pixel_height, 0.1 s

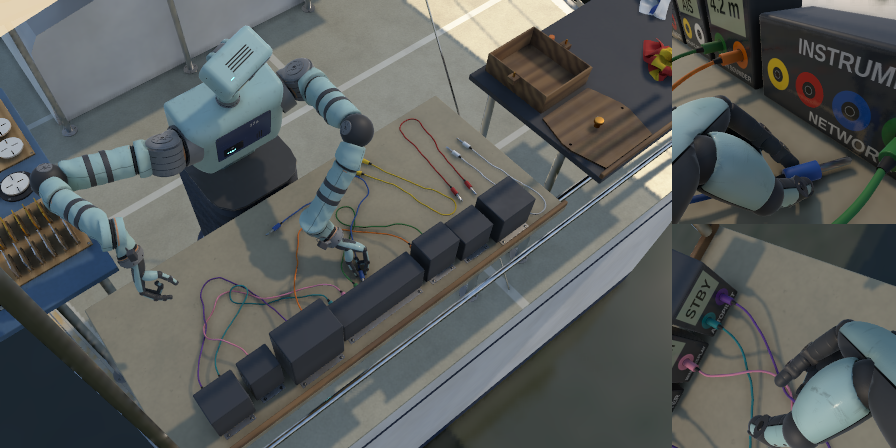R -459 1408 716, 87 50 -5, -44 71 -55, 18, tips 13 18 105, 12 60 106, 5 37 62. L 20 1617 870, 19 71 -68, -96 0 -27, 2, tips 14 -29 104, 14 -50 105, 5 -37 58. Base. Camera 1628, -3 84 54, 100 3 0

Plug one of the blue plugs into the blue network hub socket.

R170289220500500500499t500500500i500500500m500500499 L360271014500500500498t500490497i501509497m500500498 B500500500
